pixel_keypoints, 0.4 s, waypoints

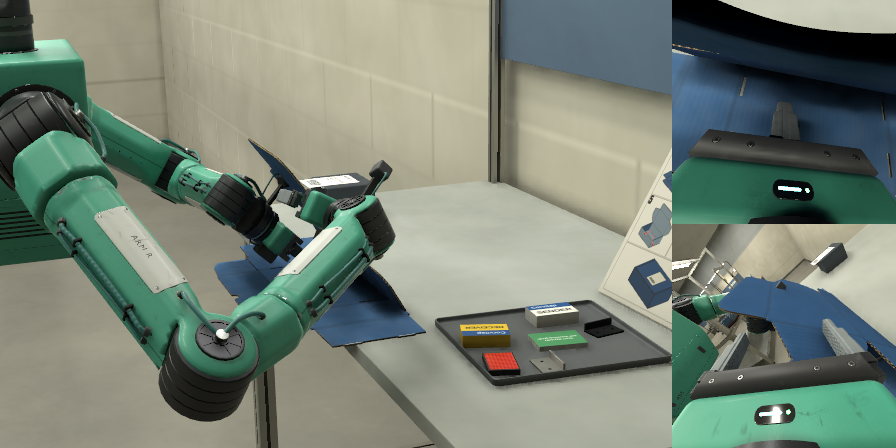R -32 -20 1703, -35 -12 93, 85 39 37, 110. L -36 76 1927, 71 57 41, 33 25 -91, 0. Base. Camera 602, -3 -96 -27

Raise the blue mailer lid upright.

R561463505500410501556482504 L433510502481571502478565502 B500500500
